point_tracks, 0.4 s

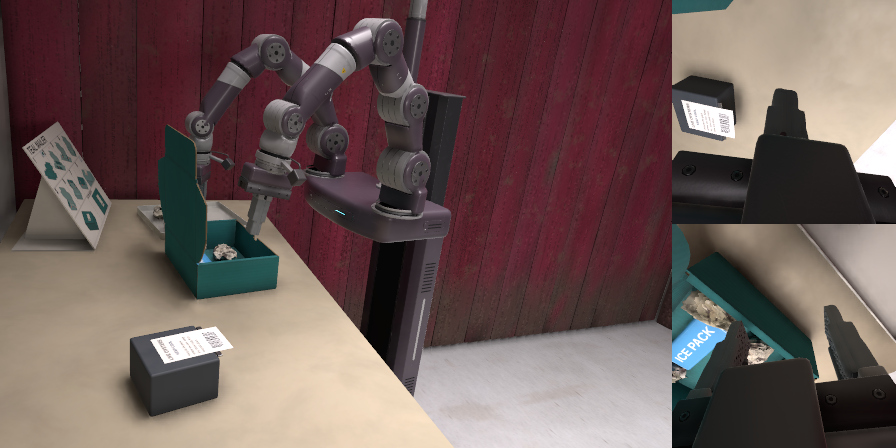R -386 -49 1436, -12 95 29, 2 -29 96, 72. L -165 7 1044, -30 93 20, 82 14 55, 0. Base. Camera 551, 11 -95 -30
0: (196.9, 162.4, 1.401)
1: (190.4, 209.6, 1.392)
2: (199.7, 201.0, 1.480)
10: (268.9, 169.2, 1.020)
11: (257.0, 227.1, 1.049)
12: (247.9, 225.7, 1.038)
base: (0.000, 0.000, 0.000)

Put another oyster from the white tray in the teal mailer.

0: (179.8, 162.0, 1.485)
1: (164.6, 204.3, 1.487)
2: (192.2, 200.4, 1.555)
10: (268.8, 169.1, 1.021)
11: (257.0, 227.0, 1.050)
12: (247.9, 225.5, 1.039)
